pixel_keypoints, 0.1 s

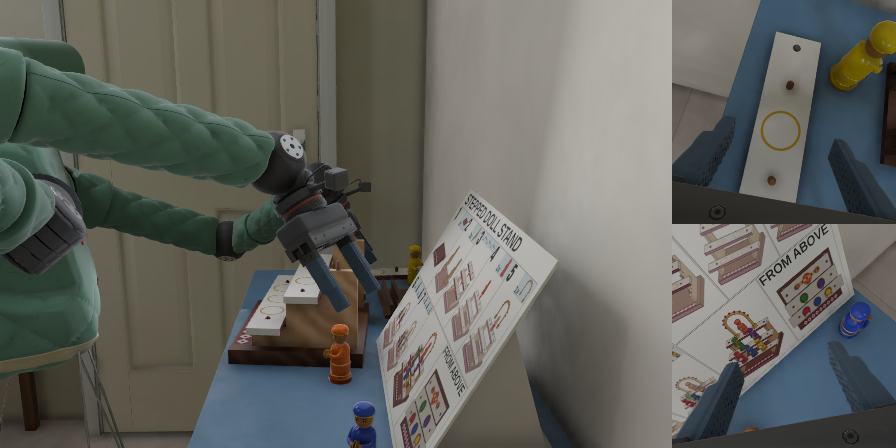R 26 91 873, 53 84 -13, -51 19 -84, 72. L 77 68 1544, 57 80 21, 6 22 -97, 80. Camera 468, -1 -98 -22

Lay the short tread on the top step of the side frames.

R471488500 L505487502536556502531540502
